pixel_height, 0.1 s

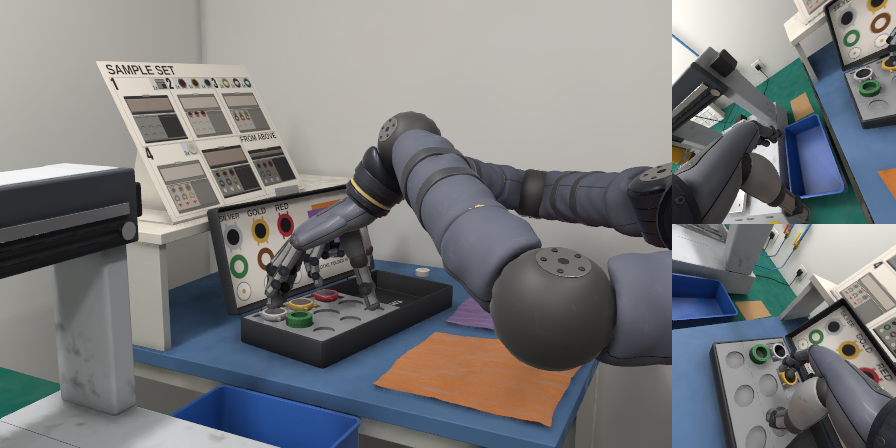R 6 326 1139, -2 100 3, -100 -1 -2, 56, tips 15 11 124, 24 82 126, 6 82 125, -10 40 66, -21 39 59. L -14 267 842, 0 100 0, 97 0 -23, 96, tips 15 12 123, 21 -106 124, 4 -106 125, -13 -107 122, -28 -104 102. Base. Camera 432, 0 20 98, 100 0 0

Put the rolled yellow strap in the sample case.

R363270108496511499501t500500500i500500500m500501500r500500500l500500500 L324297165 B500500500
